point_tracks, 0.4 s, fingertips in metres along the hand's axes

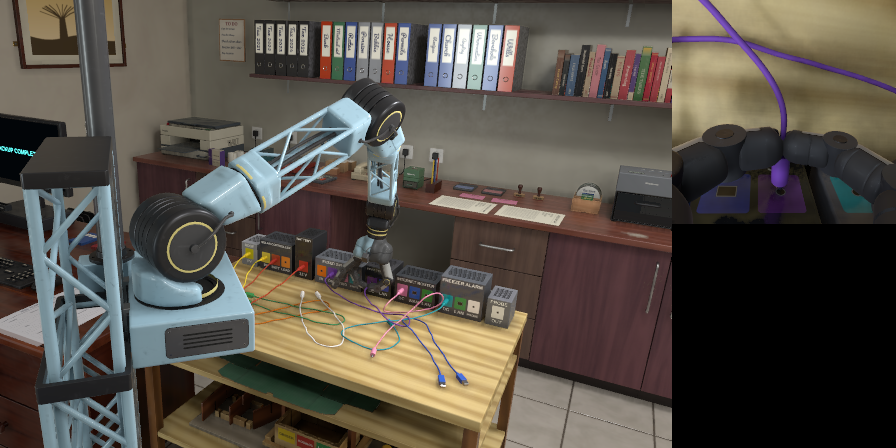R 96 200 1742, -14 93 33, -91 -26 33, 0, tips 0 -13 157, 30 95 176, 0 9 160, -30 95 176. Base. Camera 1565, 4 -95 -31
0: (372.3, 252.2, 1.702)
1: (368.9, 288.5, 1.739)
2: (362.9, 286.6, 1.745)
3 thumb: (0.000, -0.013, 0.157)
4 index: (0.030, 0.095, 0.176)
5 middle: (0.000, 0.009, 0.160)
6 ring: (-0.030, 0.095, 0.176)
base: (0.000, 0.000, 0.000)

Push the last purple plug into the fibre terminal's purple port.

0: (373.0, 249.9, 1.715)
1: (369.7, 286.1, 1.752)
2: (363.8, 284.2, 1.758)
3 thumb: (0.000, 0.003, 0.147)
4 index: (0.030, 0.095, 0.175)
5 middle: (0.000, -0.017, 0.141)
base: (0.000, 0.000, 0.001)
